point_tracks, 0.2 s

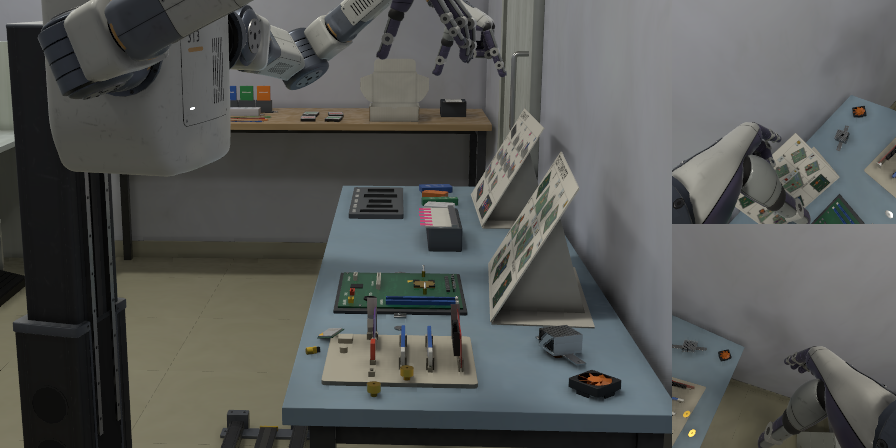R 122 -237 1437, 0 97 23, 96 6 -28, 96, tips 15 -12 123, 21 106 124, 4 106 125, -13 107 122, -28 104 102. L 241 -277 1880, 0 97 23, -96 -6 28, 72, tips 15 12 123, 16 -105 124, 6 -43 74, -10 -40 67, -22 -39 61. Base. Camera 1431, 0 -97 -23
0: (425.1, -39.4, 1.409)
1: (382.8, 49.9, 1.453)
2: (465.6, 51.2, 1.420)
3: (0.015, -0.012, 0.123)
4: (0.021, 0.106, 0.124)
5: (0.004, 0.106, 0.125)
6: (-0.013, 0.107, 0.122)
7: (-0.028, 0.104, 0.102)
10: (470.9, 0.7, 1.853)
11: (444.0, 68.4, 1.893)
12: (494.6, 69.4, 1.867)
13: (0.015, 0.012, 0.123)
14: (0.016, -0.105, 0.124)
15: (0.006, -0.043, 0.074)
16: (-0.010, -0.040, 0.067)
17: (-0.022, -0.039, 0.061)
base: (0.000, 0.000, 0.000)

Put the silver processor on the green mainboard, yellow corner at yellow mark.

0: (425.0, -39.3, 1.410)
1: (382.7, 50.0, 1.453)
2: (465.5, 51.3, 1.421)
10: (470.9, 0.2, 1.853)
11: (448.5, 67.9, 1.890)
12: (490.1, 68.7, 1.869)
13: (0.015, 0.001, 0.124)
14: (0.015, -0.094, 0.125)
16: (-0.010, -0.040, 0.066)
17: (-0.021, -0.039, 0.060)
